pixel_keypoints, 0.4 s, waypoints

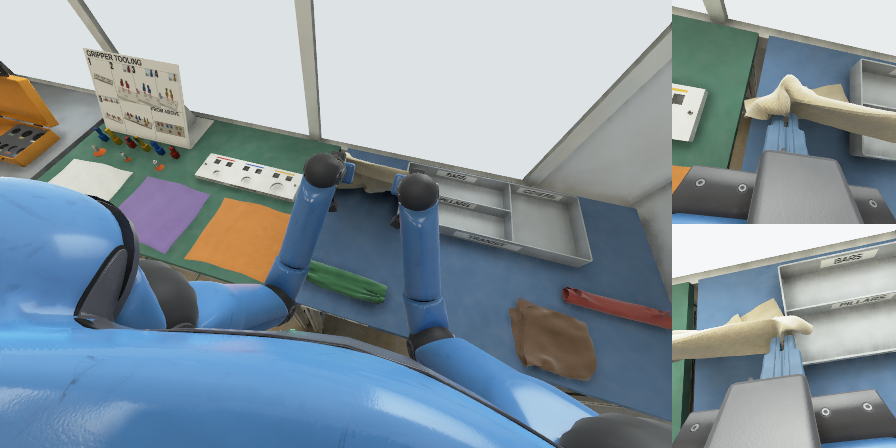R 206 -109 710, 21 -22 95, 96 25 -15, 3. L 20 -158 738, 21 -22 95, 96 24 -16, 3. Base. Camera 753, 0 -51 -86

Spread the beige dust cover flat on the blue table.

R582427433574424444579426445 L497399437509402448504401447 B500500500
